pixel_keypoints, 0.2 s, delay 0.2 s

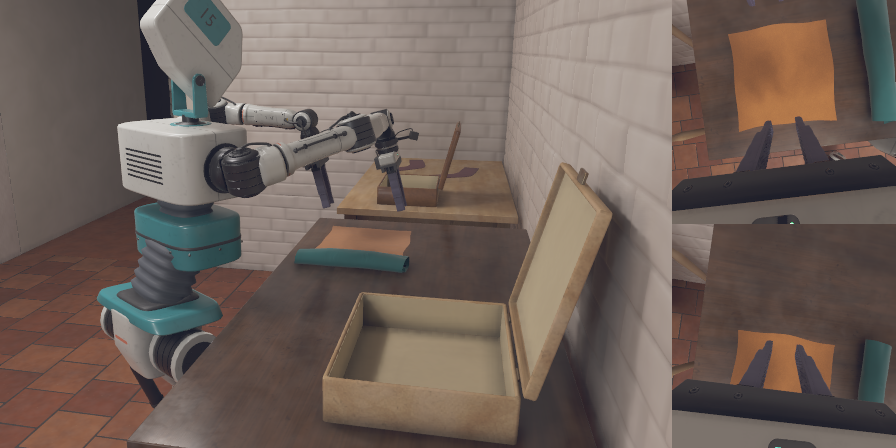R 197 -58 1858, 25 94 22, -20 28 -94, 40. L -25 -68 1902, 25 94 22, -20 27 -94, 40. Base. Camera 1416, 0 -96 -28

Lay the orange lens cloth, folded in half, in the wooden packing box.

R556433502566486502564494502 L483429504491488504495481503 B500500500
